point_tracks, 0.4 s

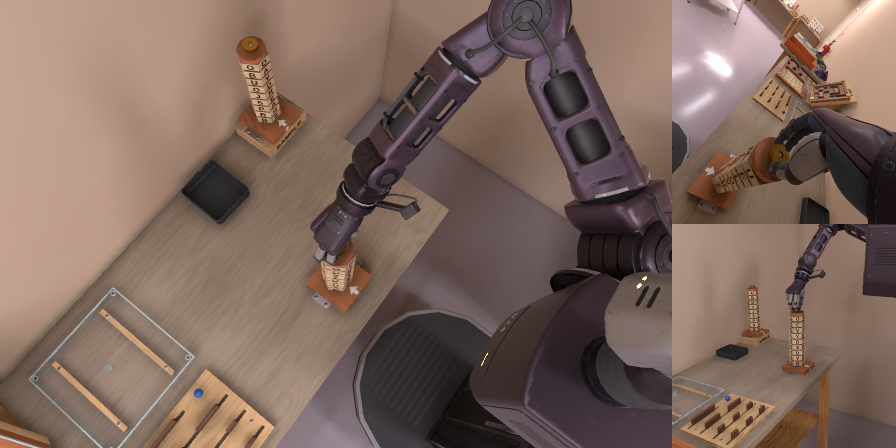R 5 42 840, 0 32 95, -68 69 -23, 21, tips 12 23 104, 21 57 105, 4 57 105, -8 34 48, -18 34 44. Base. Camera 1083, 0 -32 -95
0: (338.1, 225.6, 0.726)
1: (345.6, 238.6, 0.845)
2: (329.5, 255.3, 0.835)
3: (0.012, 0.023, 0.104)
4: (0.021, 0.057, 0.105)
5: (0.004, 0.057, 0.105)
6: (-0.008, 0.034, 0.048)
7: (-0.018, 0.034, 0.044)
base: (0.000, 0.000, 0.000)

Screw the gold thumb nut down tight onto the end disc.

0: (337.9, 225.2, 0.725)
1: (343.1, 241.8, 0.842)
2: (331.7, 251.4, 0.836)
3: (0.015, 0.046, 0.096)
4: (0.018, 0.045, 0.101)
5: (0.004, 0.046, 0.100)
6: (-0.009, 0.035, 0.047)
7: (-0.018, 0.035, 0.043)
